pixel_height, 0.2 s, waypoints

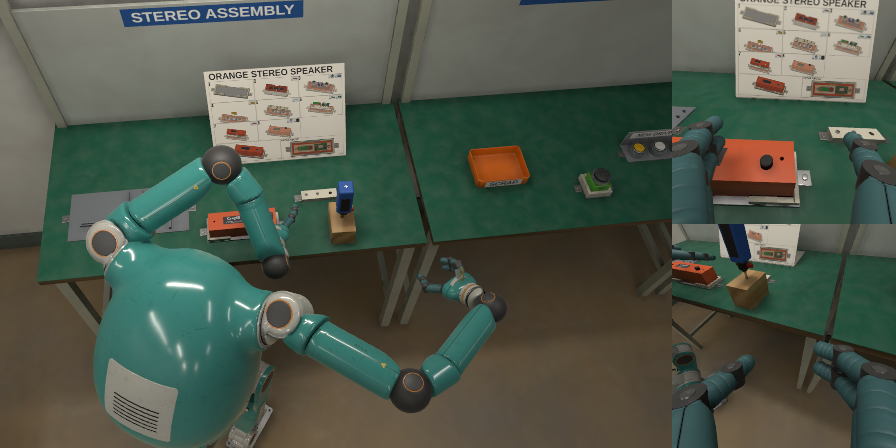R 340 1463 737, -42 58 69, 85 0 52, 62, tips 0 -40 145, 12 39 147, -12 39 147. L -114 1485 931, -13 34 93, 99 1 14, 126, tips 0 73 146, 12 -71 147, -12 -72 148. Base. Camera 1591, 4 86 51, 100 -5 0

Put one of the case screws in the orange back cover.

R433270128500499500499t500500500i500500500m500500500 L274206099482507501468t500484500i500520500m500519500 B500500500
